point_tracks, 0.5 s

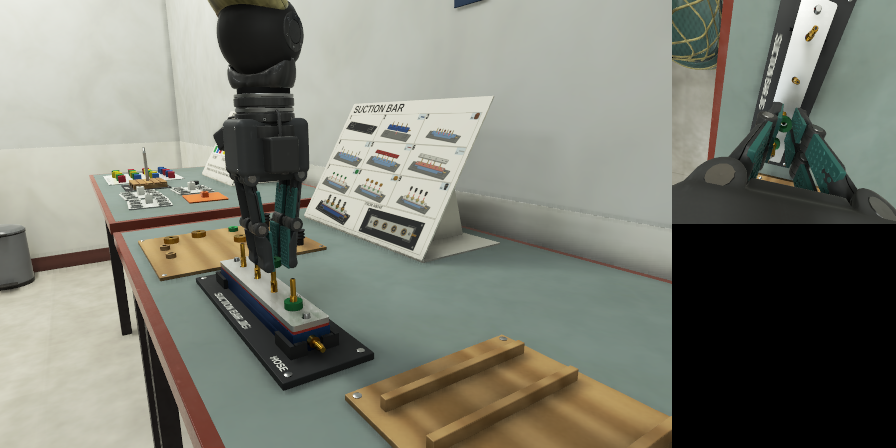R -74 30 514, 2 97 24, 86 -14 49, 14. Camera 1019, -2 -97 -24
0: (265.5, 143.4, 0.485)
1: (257.0, 251.4, 0.505)
2: (284.8, 246.4, 0.522)

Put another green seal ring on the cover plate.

0: (266.7, 168.6, 0.491)
1: (264.3, 273.1, 0.515)
2: (280.2, 269.7, 0.525)
